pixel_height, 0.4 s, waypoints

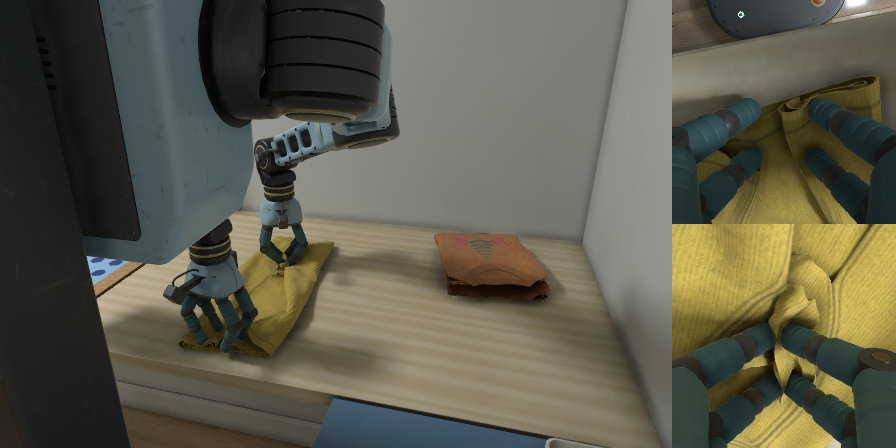R -117 447 913, 0 100 1, -98 0 -18, 0, tips 19 -11 129, 19 5 127, -19 6 129, -19 -7 129. L -187 443 640, 0 100 1, -89 0 46, 28, tips 19 22 131, 19 -22 131, -19 -22 131, -19 22 131. Base. Camera 465, -1 38 93, 100 2 0

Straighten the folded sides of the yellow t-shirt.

R283258017500500500500t499526484i500468475m500466473r500535473 L205330024500497500500t500501500i500500500m500500500r500500500 B500500500
